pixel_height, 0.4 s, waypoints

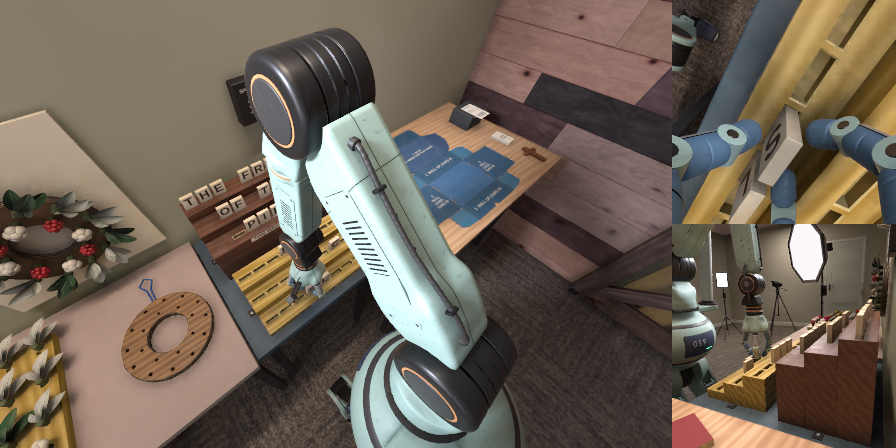R -76 729 313, 0 100 0, -63 0 78, 34, tips 0 -25 147, 22 12 146, -22 12 147. Base. Camera 790, 0 80 59, 100 0 0

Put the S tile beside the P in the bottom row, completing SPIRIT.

R309284061500500500478t500510498i493496498m509495497 B500500500
